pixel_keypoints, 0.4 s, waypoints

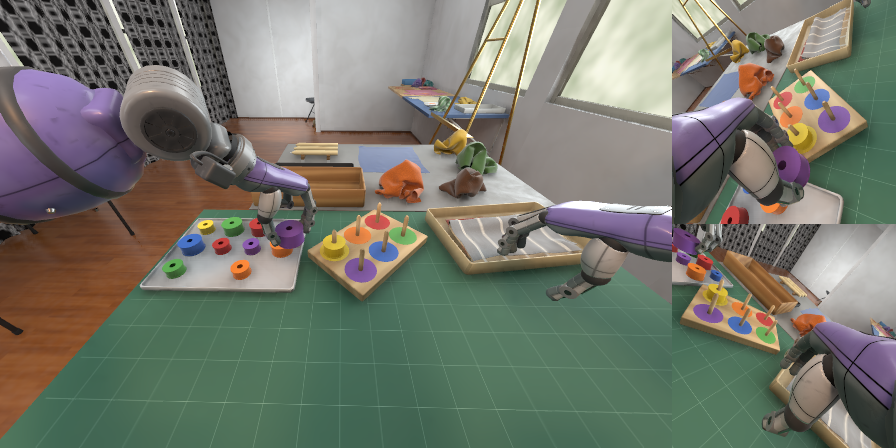R 274 62 315, -7 69 73, -36 -69 62, 60, tips 15 9 125, 21 84 125, 4 84 125, -13 85 122. L -77 11 386, 0 80 60, -72 42 -55, 41, tips 15 -16 125, 24 -71 126, 7 -72 125, -10 -42 56. Base. Head 0 37. Camera 362, 0 -80 -60

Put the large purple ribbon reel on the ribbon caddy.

R774468500720601500669532500t500500500i500500500m500500500r500500500 L536419508521526519537508496t500488499i499505499m500506498r500501500 B500500500 E500500
